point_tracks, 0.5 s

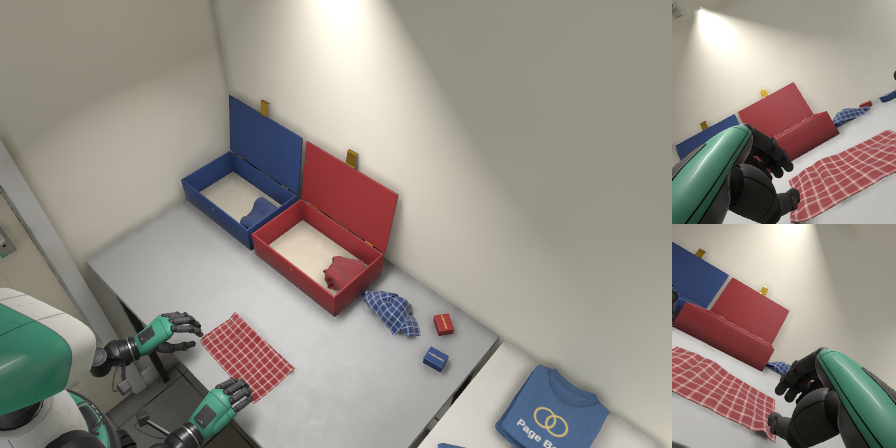R -233 391 1209, 38 3 92, 52 -83 -19, 20, tips 15 29 124, 21 64 125, 4 64 125, -13 65 121, -27 67 110. L -355 286 1306, 67 23 70, -51 83 21, 20, tips 15 -29 124, 21 -64 126, 4 -65 125, -13 -65 122, -28 -66 109. Base. Camera 1205, -1 -69 -73
0: (202.5, 406.6, 1.099)
1: (230.3, 397.9, 1.213)
2: (238.7, 384.7, 1.205)
3: (0.015, 0.029, 0.124)
4: (0.021, 0.064, 0.125)
5: (0.004, 0.064, 0.125)
6: (-0.013, 0.065, 0.121)
7: (-0.027, 0.067, 0.110)
10: (149.0, 333.0, 1.221)
11: (189.6, 343.4, 1.310)
12: (196.9, 330.8, 1.301)
13: (0.015, -0.029, 0.124)
14: (0.021, -0.064, 0.126)
15: (0.004, -0.065, 0.125)
16: (-0.013, -0.065, 0.122)
17: (-0.028, -0.066, 0.109)
base: (0.000, 0.000, 0.000)

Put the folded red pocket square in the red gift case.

0: (209.6, 399.8, 1.092)
1: (227.8, 401.3, 1.210)
2: (244.0, 372.1, 1.204)
3: (0.015, 0.010, 0.124)
4: (0.021, 0.084, 0.125)
5: (0.004, 0.084, 0.125)
6: (-0.013, 0.085, 0.121)
7: (-0.027, 0.086, 0.110)
10: (147.0, 328.9, 1.221)
11: (187.4, 340.0, 1.310)
12: (195.0, 327.2, 1.301)
13: (0.015, -0.029, 0.125)
